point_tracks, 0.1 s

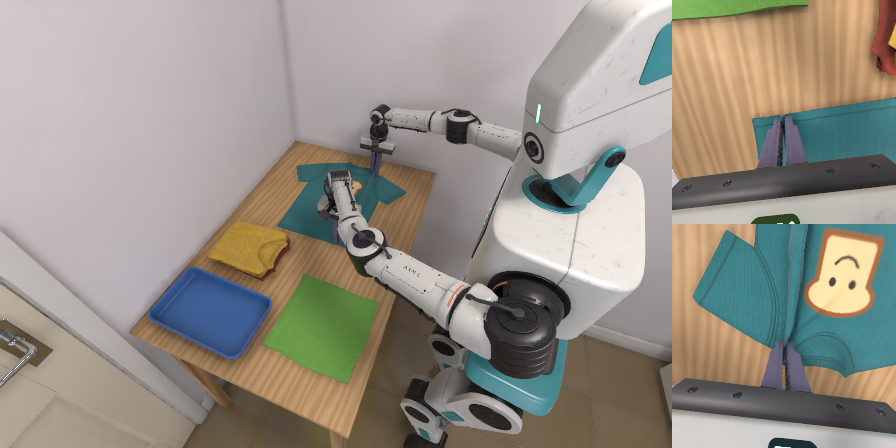R 160 -212 1372, 1 67 74, -92 -28 26, 6. L 12 53 1130, 1 67 74, -92 -28 27, 6. Base. Camera 1662, -1 -68 -74
0: (376.4, 147.0, 1.283)
1: (376.9, 172.3, 1.368)
2: (370.9, 170.8, 1.375)
10: (338.4, 214.1, 1.041)
11: (335.0, 237.5, 1.134)
12: (342.0, 239.7, 1.127)
base: (0.000, 0.000, 0.000)

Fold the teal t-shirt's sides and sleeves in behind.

0: (376.5, 147.6, 1.286)
1: (377.3, 172.9, 1.371)
2: (371.0, 171.3, 1.378)
10: (338.2, 215.1, 1.044)
11: (335.6, 238.6, 1.135)
12: (341.0, 240.3, 1.130)
